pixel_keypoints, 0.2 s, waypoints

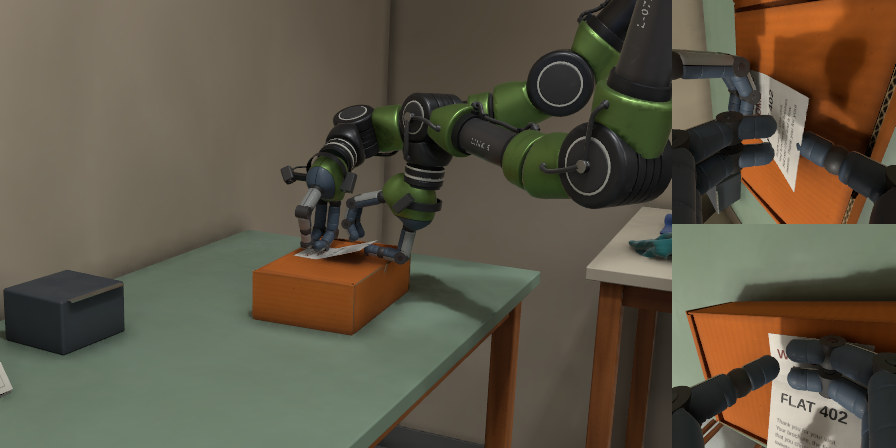R -44 38 1494, -26 95 -19, 32 27 91, 4, tips 0 -12 129, 12 10 131, -12 9 130. L 35 32 1482, -67 60 44, 61 78 -12, 14, tips 0 17 130, 12 -14 130, -12 -14 131. Base. Camera 455, 3 -97 -22

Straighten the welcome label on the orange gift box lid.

R492437502469540498475547502t500500500i500504502m500509504 L575457499528540499513512499t500499500i500500500m500500500 B501500500
